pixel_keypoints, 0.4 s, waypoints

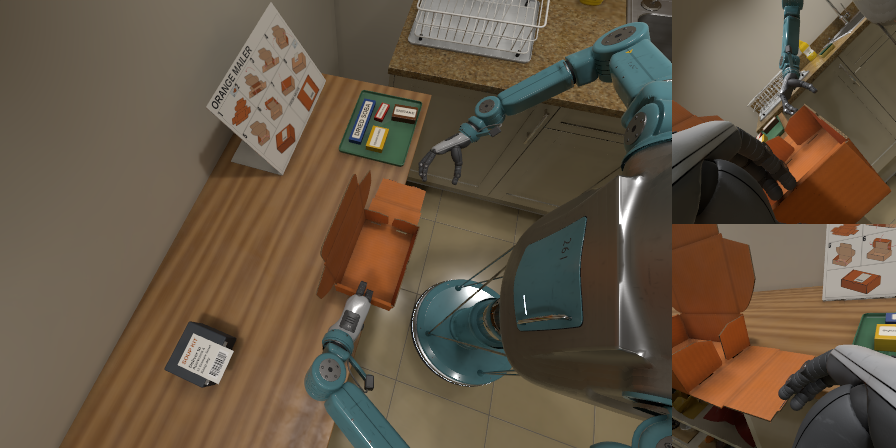R 309 -135 927, -9 95 29, -98 -13 15, 71, tips 15 4 124, 21 90 125, 4 90 125. L 64 196 766, 19 2 98, -33 94 4, 33, tips 16 -23 124, 21 -71 125, 4 -72 123. Base. Camera 1762, -7 -38 -92

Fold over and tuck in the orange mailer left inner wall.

R606387551616449541582443548t500498500i500502500m500502500 L521625478521632477530596485t499502500i500499500m500499506 B500500500
